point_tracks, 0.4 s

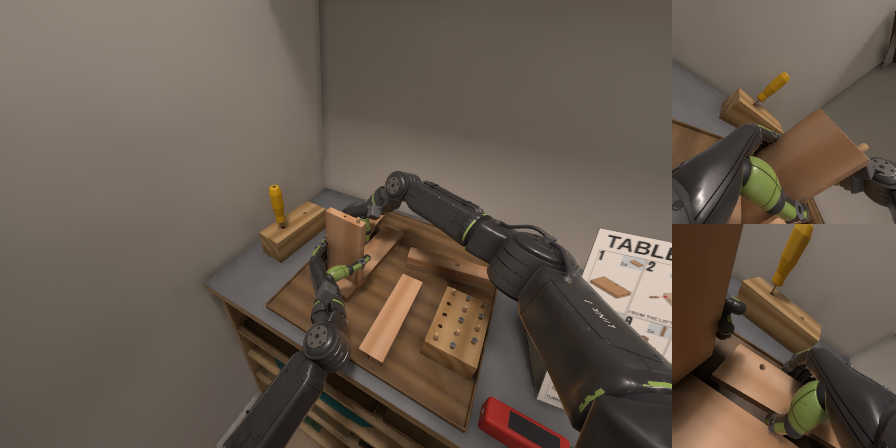R 45 42 764, -6 81 58, -84 -36 41, 57, tips 15 12 124, 21 83 126, 4 84 125, -13 87 122, -28 89 109. L 23 57 616, 62 -49 61, 79 38 -49, 86, tips 15 5 124, 21 -104 125, 4 -88 127, -13 -93 123, -29 -96 106. Base. Head -13 38. Camera 522, 0 -79 -61
0: (355.5, 201.5, 0.694)
1: (362.9, 243.3, 0.748)
2: (339.4, 232.8, 0.780)
3: (0.015, 0.012, 0.124)
4: (0.021, 0.083, 0.126)
5: (0.004, 0.084, 0.125)
6: (-0.013, 0.087, 0.122)
7: (-0.028, 0.089, 0.109)
10: (309.5, 281.4, 0.542)
11: (364.8, 258.5, 0.590)
12: (326.9, 238.7, 0.642)
13: (0.015, 0.005, 0.124)
14: (0.021, -0.104, 0.125)
15: (0.004, -0.088, 0.127)
16: (-0.013, -0.093, 0.123)
17: (-0.029, -0.096, 0.106)
base: (0.000, 0.000, 0.000)
head: (-0.222, 0.659)

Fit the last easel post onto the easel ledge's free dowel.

0: (354.7, 202.2, 0.696)
1: (363.8, 244.4, 0.748)
2: (338.1, 233.2, 0.783)
3: (0.015, 0.007, 0.125)
4: (0.021, 0.084, 0.125)
6: (-0.013, 0.085, 0.122)
7: (-0.028, 0.087, 0.109)
10: (309.7, 281.4, 0.542)
11: (361.8, 256.9, 0.594)
12: (329.2, 240.1, 0.638)
13: (0.015, -0.048, 0.121)
14: (0.021, -0.081, 0.129)
15: (0.004, -0.076, 0.125)
16: (-0.013, -0.086, 0.123)
17: (-0.029, -0.093, 0.107)
